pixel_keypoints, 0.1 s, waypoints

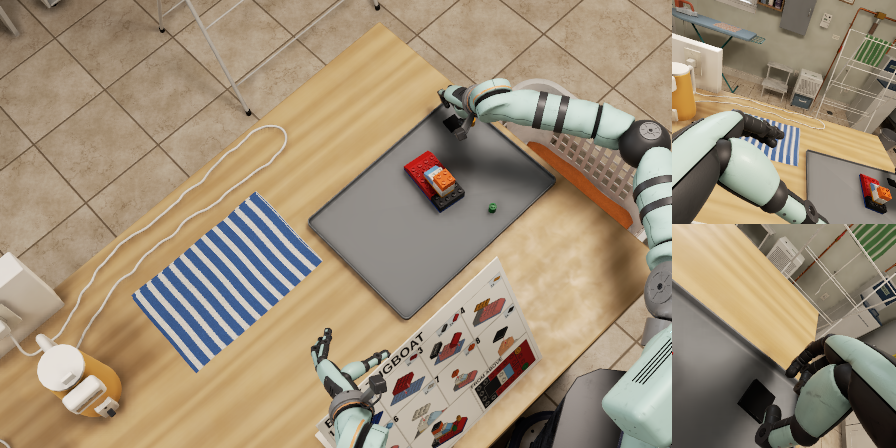R 252 -232 1891, 8 40 92, -55 -75 37, 21, tips 13 16 90, 14 63 91, 5 36 62. L 30 188 1377, 46 -48 74, 89 25 -39, 81, tips 13 10 103, 18 -89 104, 3 -90 105. Base. Camera 1701, -8 -39 -92

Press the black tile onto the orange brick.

R619295503623351502609327503t500497500i499503500m500500501 L480750501546695500490664501i500500500m500500500 B500500500
